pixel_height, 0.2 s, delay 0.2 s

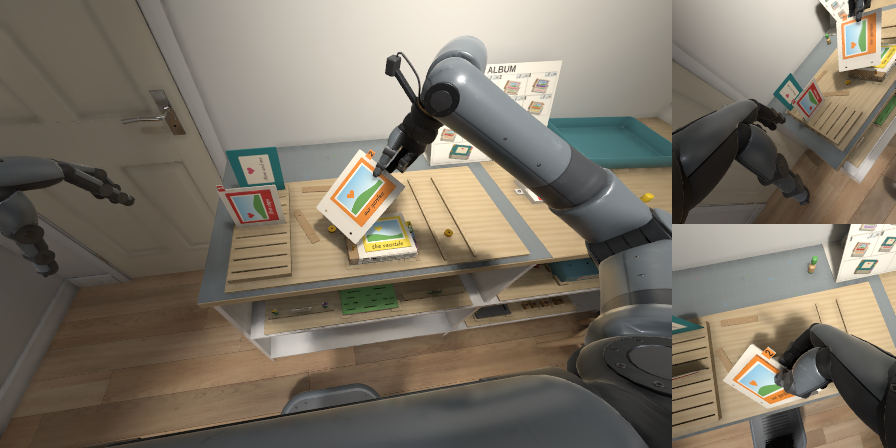R 93 352 421, -58 75 -33, 38 61 70, 0, tips 17 39 122, 24 54 124, 6 54 124, -13 42 56. L -336 267 203, -1 100 0, -21 0 -98, 96, tips 17 13 122, 29 -106 123, 6 -107 125, -18 -107 121. Base. Head -8 52. Camera 574, 0 79 62, 100 0 0

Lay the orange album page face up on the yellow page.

R395180195478524516500t504524489i499486494m500489493r500501500 L085227307t500500500i500500500m500500500r500500500 B500500500
